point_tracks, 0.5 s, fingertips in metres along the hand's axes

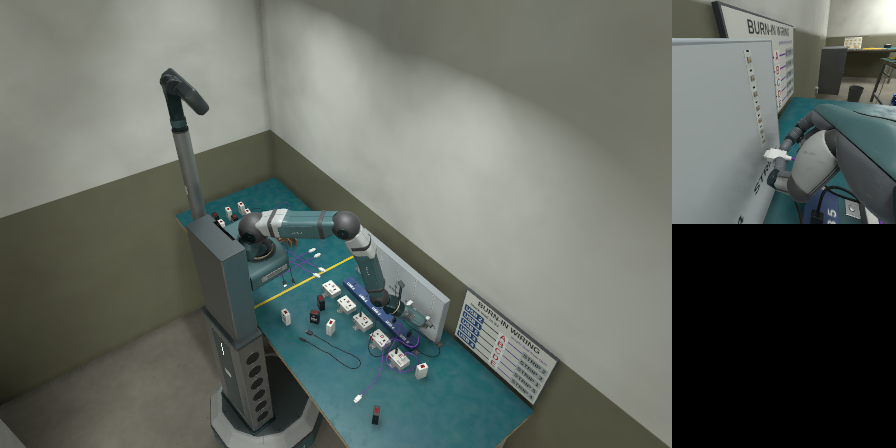R 357 383 1875, 57 31 76, 59 49 -64, 5, tips 18 31 108, 18 57 111, 6 46 62. Base. Camera 1617, 1 -76 -65
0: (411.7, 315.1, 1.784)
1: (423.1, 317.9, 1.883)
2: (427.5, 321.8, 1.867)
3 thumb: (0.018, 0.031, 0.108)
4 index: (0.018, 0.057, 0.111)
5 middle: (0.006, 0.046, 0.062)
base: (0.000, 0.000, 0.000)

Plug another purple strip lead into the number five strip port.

0: (413.0, 314.0, 1.788)
1: (424.6, 317.2, 1.886)
2: (428.2, 320.3, 1.873)
3 thumb: (0.021, 0.058, 0.089)
4 index: (0.026, 0.027, 0.083)
5 middle: (0.006, 0.045, 0.063)
base: (0.000, 0.000, -0.001)
